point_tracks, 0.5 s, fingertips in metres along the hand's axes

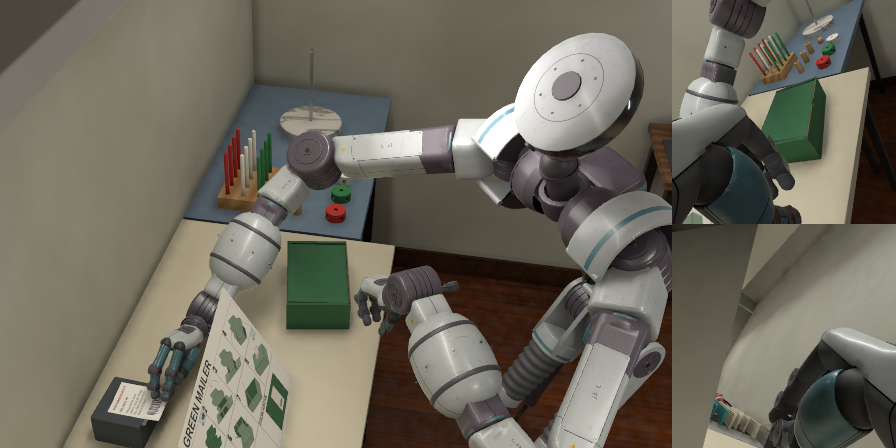R -361 356 1754, -26 88 -38, -21 -44 -87, 0, tips 22 48 153, 30 64 155, 6 66 154. L 93 214 1806, -7 74 66, 50 60 -62, 19, tips 21 -39 153, 30 -78 155, 6 -78 154. Base. Camera 2243, 3 -80 -60
0: (182.9, 338.2, 1.800)
1: (165.8, 392.8, 1.762)
2: (162.0, 390.3, 1.745)
3 thumb: (0.022, 0.048, 0.153)
4 index: (0.030, 0.064, 0.155)
5 middle: (0.006, 0.066, 0.154)
10: (383.7, 283.0, 1.726)
11: (382.3, 327.4, 1.794)
12: (372.9, 315.4, 1.818)
13 thumb: (0.021, -0.039, 0.153)
14 index: (0.030, -0.078, 0.155)
15 middle: (0.006, -0.078, 0.154)
base: (0.000, 0.000, 0.000)

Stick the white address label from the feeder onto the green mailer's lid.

0: (169.9, 321.3, 1.777)
1: (156.8, 377.2, 1.738)
2: (151.8, 374.4, 1.721)
3 thumb: (0.023, 0.056, 0.150)
4 index: (0.030, 0.057, 0.152)
5 middle: (0.006, 0.064, 0.153)
10: (383.9, 282.8, 1.726)
11: (382.5, 327.3, 1.794)
12: (373.0, 315.3, 1.818)
13 thumb: (0.021, -0.039, 0.154)
14 index: (0.029, -0.078, 0.155)
15 middle: (0.006, -0.078, 0.155)
